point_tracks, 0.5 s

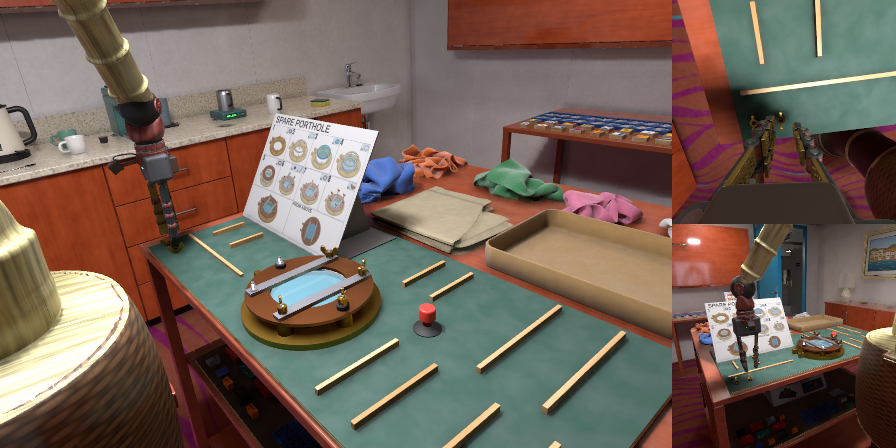R -392 7 1081, 9 92 39, 54 28 -79, 28. Base. Camera 487, -8 -91 -40
0: (157.1, 177.4, 1.034)
1: (166.8, 222.9, 1.099)
2: (172.0, 228.7, 1.062)
base: (0.000, 0.000, 0.000)

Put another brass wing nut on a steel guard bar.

0: (157.7, 179.8, 1.040)
1: (167.0, 224.8, 1.106)
2: (172.7, 230.6, 1.069)
